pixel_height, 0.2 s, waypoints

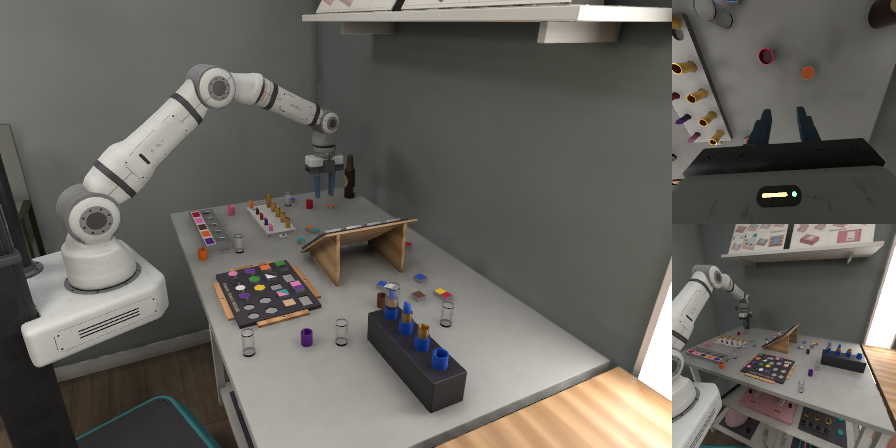R -34 490 1364, -1 100 -1, 90 1 43, 35. Base. Camera 567, 0 40 92, 100 -1 0

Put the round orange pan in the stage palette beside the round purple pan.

R328191064501500500500 B500500500
